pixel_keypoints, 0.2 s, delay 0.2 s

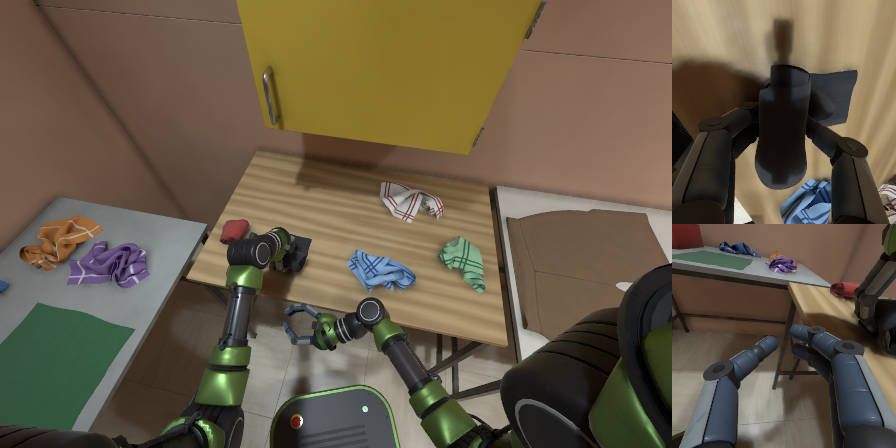R -130 261 791, -92 -16 37, 29 -90 33, 14, tips 0 -16 145, 12 15 147, -12 15 147. L -149 104 887, 8 42 90, 43 -83 35, 21, tips 0 19 145, 12 -20 147, -12 -19 146. Base. Head -9 54. Camera 1595, 0 -58 -81

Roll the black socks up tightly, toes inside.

Rt500499501i500500500m500499500 L446514511454539501446559485t500502501i500501500m500501501 B500500500 E500500
